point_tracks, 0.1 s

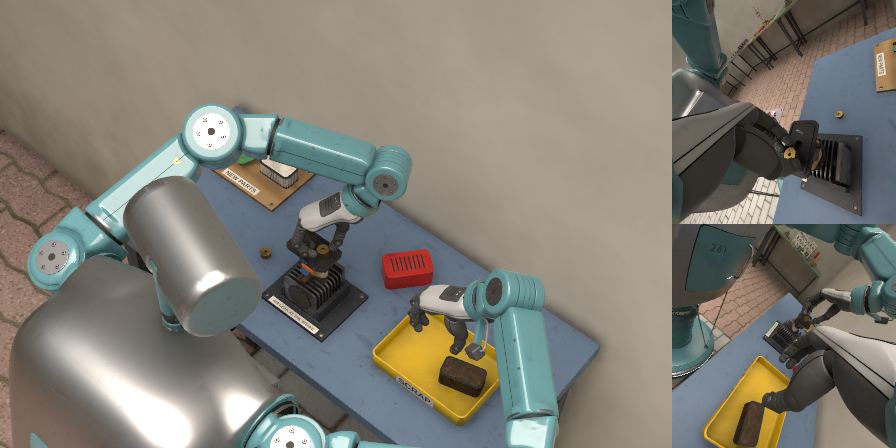R 161 177 1780, -1 62 78, -75 -52 40, 53, tips 15 13 125, 21 81 125, 4 80 126. L -24 37 1906, -1 63 78, 100 -6 6, 20, tips 15 -29 124, 21 -64 125, 4 -63 125. Base. Camera 1680, 1 -63 -78
0: (443.1, 291.0, 1.686)
1: (454.7, 347.3, 1.765)
2: (418.4, 321.7, 1.795)
3: (0.015, 0.013, 0.125)
4: (0.021, 0.081, 0.125)
5: (0.004, 0.080, 0.126)
10: (320.9, 199.5, 1.812)
11: (332.7, 244.2, 1.907)
12: (309.3, 245.7, 1.904)
13: (0.015, -0.029, 0.124)
14: (0.021, -0.064, 0.125)
15: (0.004, -0.063, 0.125)
base: (0.000, 0.000, 0.000)

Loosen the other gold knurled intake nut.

0: (443.1, 290.7, 1.686)
1: (454.7, 347.1, 1.765)
2: (418.3, 321.3, 1.795)
3: (0.015, 0.012, 0.125)
5: (0.004, 0.081, 0.126)
10: (320.7, 200.4, 1.814)
11: (331.2, 246.1, 1.907)
12: (310.6, 245.0, 1.908)
13: (0.015, -0.028, 0.124)
14: (0.021, -0.060, 0.125)
15: (0.004, -0.058, 0.125)
